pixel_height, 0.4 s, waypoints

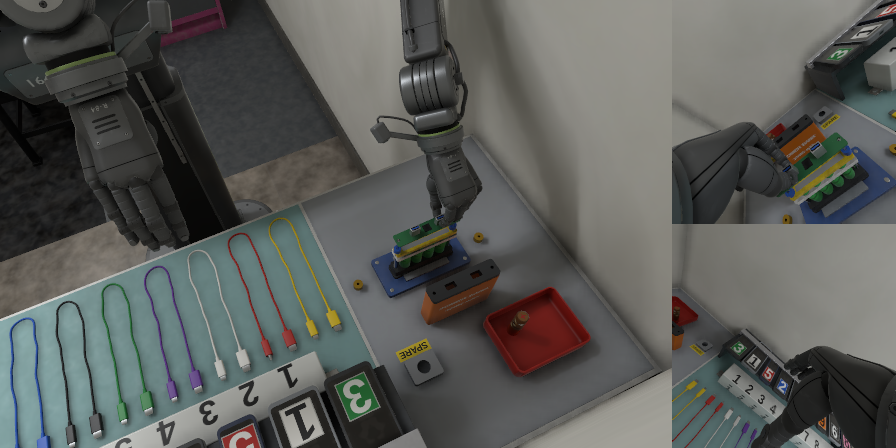R -200 395 281, 0 100 0, 39 0 -92, 81, tips 13 -10 103, 18 89 104, 3 90 105, -11 90 102, -24 88 86. L 121 637 394, -3 100 -5, -43 4 90, 0, tips 13 -32 104, 13 -48 105, 5 -38 54, -8 -35 48, -18 -35 44. Base. Camera 774, -5 85 52, 100 6 0

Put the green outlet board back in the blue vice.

R164195379500500500500 L439217134499499500500t501492497i501508497m500500500r500501501l500500500 B500500500
